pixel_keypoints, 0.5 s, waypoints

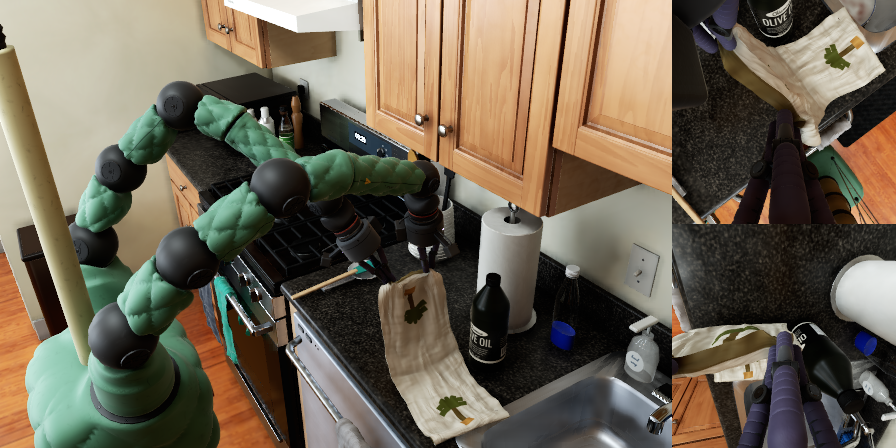R 209 94 1394, 15 76 63, 45 -62 64, 6. L 116 122 1356, 57 73 38, 24 30 -93, 3. Camera 1027, -5 -87 -49

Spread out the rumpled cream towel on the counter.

R561526584563587578567574580 L505548575530602584527597578
